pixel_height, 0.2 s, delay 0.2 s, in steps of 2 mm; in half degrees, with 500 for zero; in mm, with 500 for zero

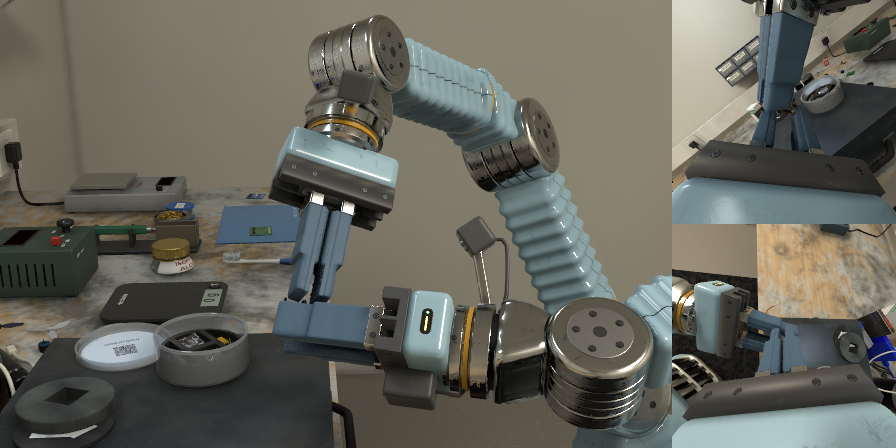R -21 221 563, -19 71 -68, -93 -35 -11, 7. L -33 254 555, -96 0 27, 19 70 68, 24. Camera 1181, 0 29 96, 100 1 0

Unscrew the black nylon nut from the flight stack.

R300283481484561442502 L296328463500500500489
